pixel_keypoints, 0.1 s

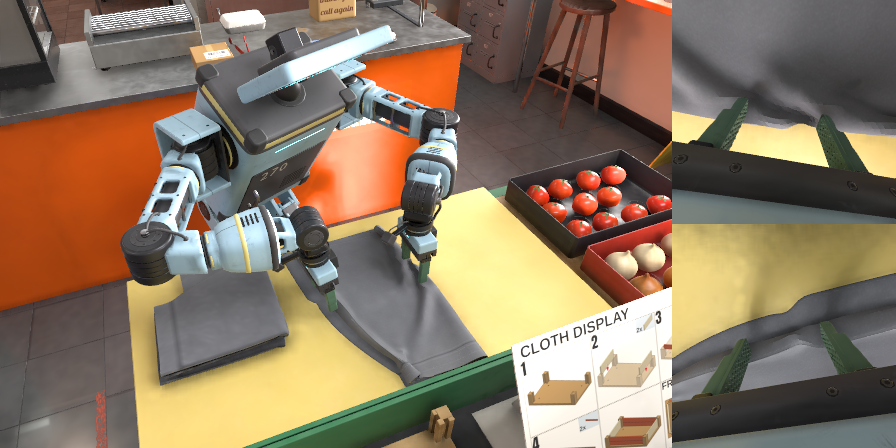R -28 160 1163, 14 73 67, -45 -56 70, 78. L 191 102 1225, 4 77 64, -35 -59 73, 78. Base. Camera 1702, -3 -77 -64

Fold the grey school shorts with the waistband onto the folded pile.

R479558507498629508479589507 L579512507568548507585587507
